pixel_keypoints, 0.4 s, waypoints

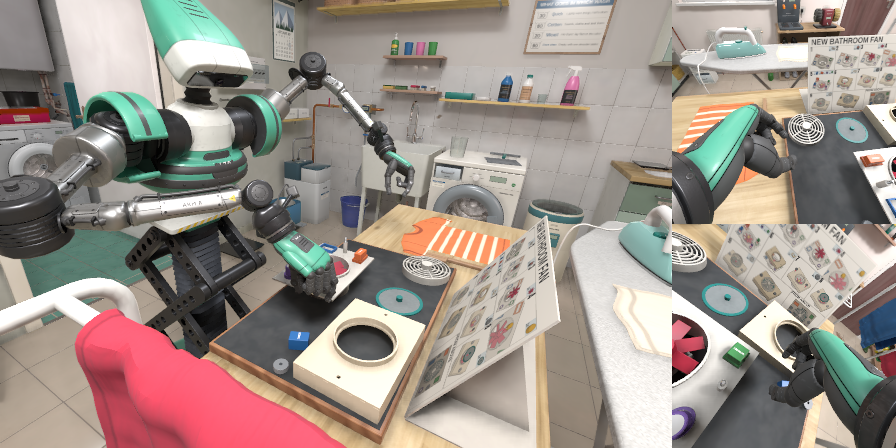R -45 136 666, -1 89 46, 92 19 -33, 31, tips 15 15 124, 15 79 126, 6 44 74, -10 40 66, -21 39 59. L 188 -98 1016, -23 95 -20, -95 -16 28, 18, tips 15 -24 125, 15 -70 126, 7 -43 74, -10 -40 66, -21 -39 60. Base. Camera 498, 5 -92 -38

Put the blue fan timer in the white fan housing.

R469537484463609491478627462t500500500m500500500r500500499l500500500 L567398500556449499565452501t501500500i500500500m500500500r500500500l500500500 B500500500
